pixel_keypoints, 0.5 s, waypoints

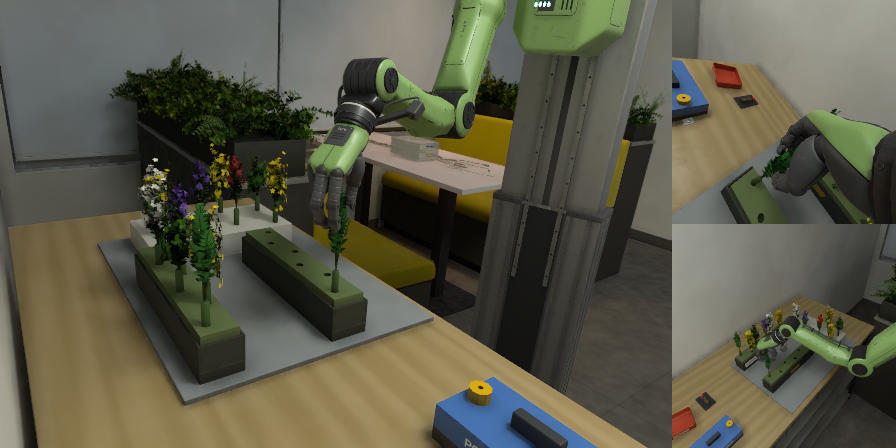R 3 -8 740, -5 94 34, -52 27 -81, 27, tips 14 25 124, 24 67 125, 6 67 124, -10 43 55. Base. Camera 439, 6 -94 -33

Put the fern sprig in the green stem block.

R506352491512465502491481483t501490501i500510501m500510501r500498504 B500500500
